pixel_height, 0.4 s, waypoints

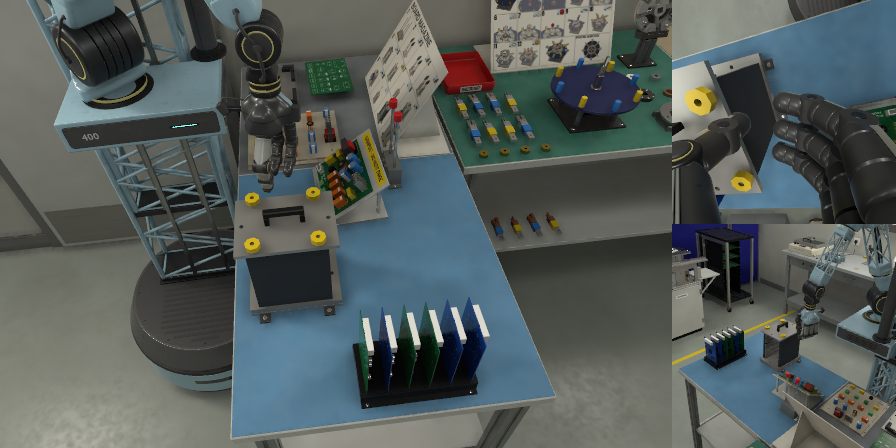R -159 698 784, -3 99 -13, 18 13 97, 24, tips 0 -49 176, 30 -2 168, 0 -1 170, -30 -2 169. Base. Camera 928, -3 75 66, 100 4 0

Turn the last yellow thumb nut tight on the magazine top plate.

R261181230500500500517t500482499i500499500m500500500r500500500 B500500500
